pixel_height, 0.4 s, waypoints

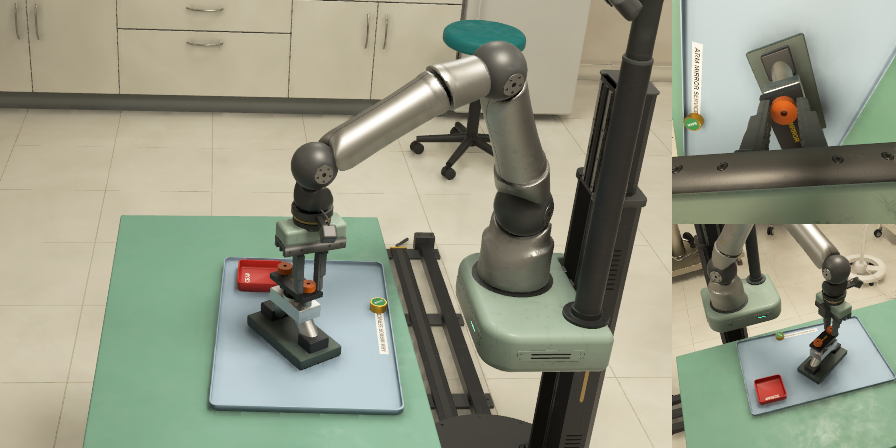R 12 964 1578, 0 100 0, -92 0 -40, 25. Camera 1106, 3 47 88, 100 -6 0

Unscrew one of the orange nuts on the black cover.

R307283142500401500475
